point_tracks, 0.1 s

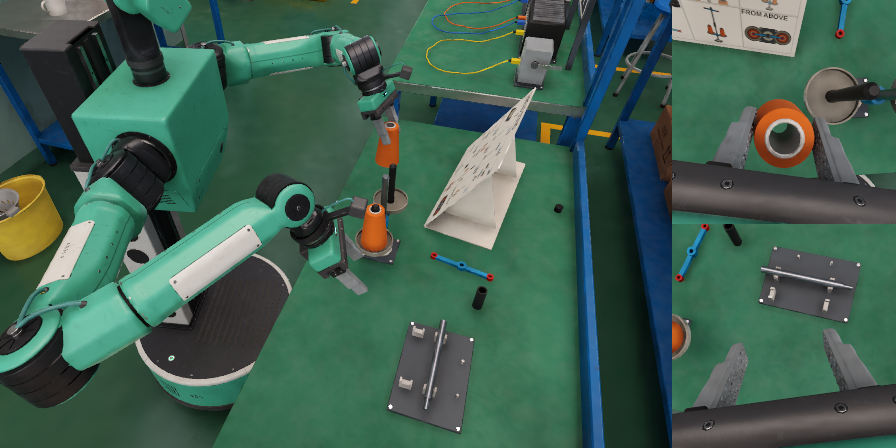R 38 83 801, 55 57 61, 7 70 -71, 68. L 141 -231 1153, 39 78 50, -51 63 -59, 48. Base. Camera 921, -2 -70 -71
0: (317.5, 231.9, 0.728)
1: (353.7, 251.0, 0.832)
2: (358.6, 289.2, 0.770)
10: (373.9, 89.6, 1.093)
11: (384.0, 139.8, 1.133)
12: (395.6, 126.2, 1.173)
base: (0.000, 0.000, 0.000)

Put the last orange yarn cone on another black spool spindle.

10: (376.1, 80.4, 1.038)
11: (387.7, 132.3, 1.081)
12: (398.1, 120.3, 1.115)
